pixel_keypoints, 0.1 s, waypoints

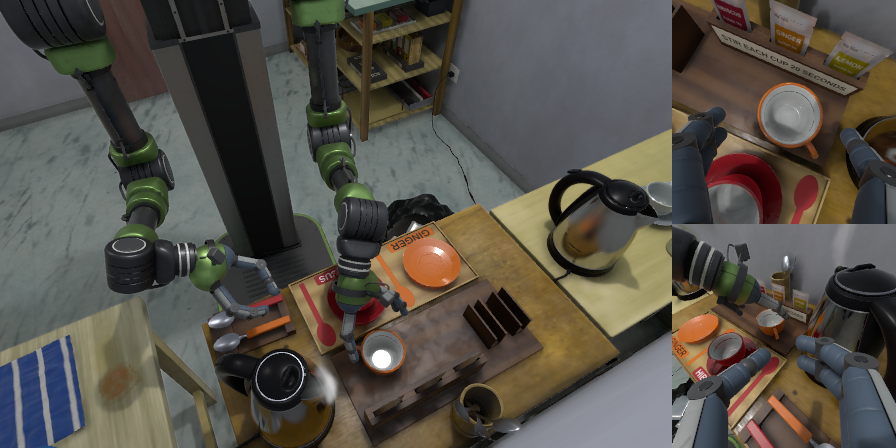R -130 138 737, 82 55 14, -40 74 -54, 26, tips 0 -22 146, 12 21 146, -12 21 146. L 81 210 791, 38 80 47, -70 58 -42, 120, tips 0 69 145, 12 -67 147, -12 -68 147. Base. Camera 865, -3 -61 -80

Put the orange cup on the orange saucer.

R373558500436593502422628498t500499500i500500500m500500500 L522613485523719484566634496t500500500i500499500m500500500 B501500500
